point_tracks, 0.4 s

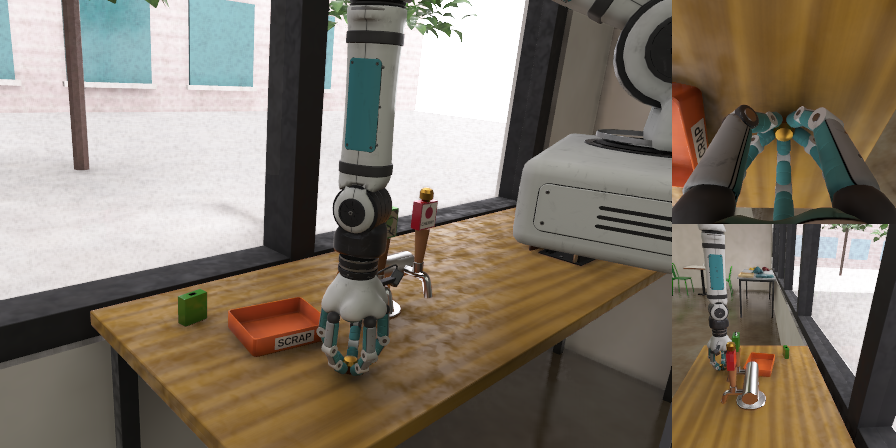R 23 217 849, -6 96 28, -15 27 -95, 19, tips 0 -17 146, 17 -4 146, 10 16 146, -11 14 146, -17 -5 146. Base. Camera 464, 7 -96 -28
0: (355.1, 289.9, 0.815)
1: (351.1, 353.7, 0.868)
2: (348.0, 366.5, 0.830)
3: (0.000, -0.017, 0.146)
4: (0.017, -0.004, 0.146)
5: (0.010, 0.016, 0.146)
6: (-0.011, 0.014, 0.146)
7: (-0.017, -0.005, 0.146)
base: (0.000, 0.000, 0.000)

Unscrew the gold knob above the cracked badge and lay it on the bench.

0: (355.1, 289.9, 0.815)
1: (351.4, 353.4, 0.869)
2: (347.9, 366.8, 0.829)
3: (0.000, -0.018, 0.146)
4: (0.018, -0.004, 0.146)
5: (0.010, 0.017, 0.146)
6: (-0.011, 0.015, 0.147)
7: (-0.018, -0.005, 0.146)
